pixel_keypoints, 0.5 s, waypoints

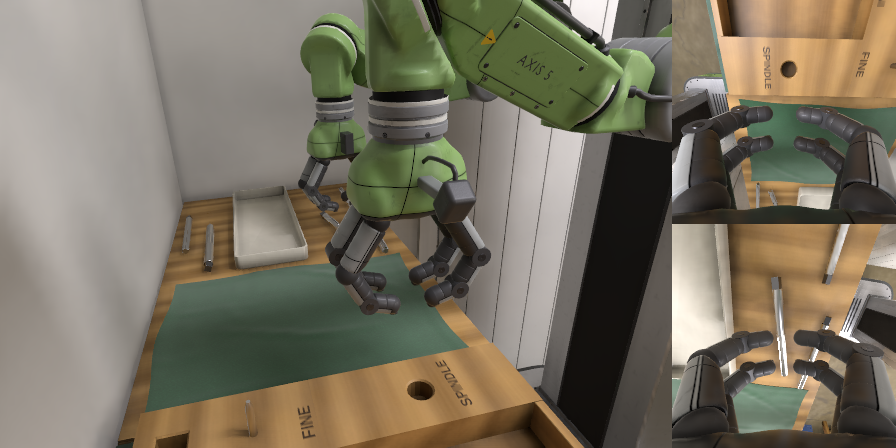R 7 -30 742, 5 91 40, 93 -20 32, 19, tips 18 -18 131, 18 18 131, -18 18 131, -18 -18 131. L 62 68 393, 5 91 40, -97 13 -18, 22, tips 18 19 131, 18 -19 130, -18 -19 130, -18 19 130. Base. Camera 314, -5 -92 -40

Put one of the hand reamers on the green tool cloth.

R501418523496520522513514521t500500500r500500500 L569419500543614499591602502t500500500i500499500m500499500r500501500 B500500500
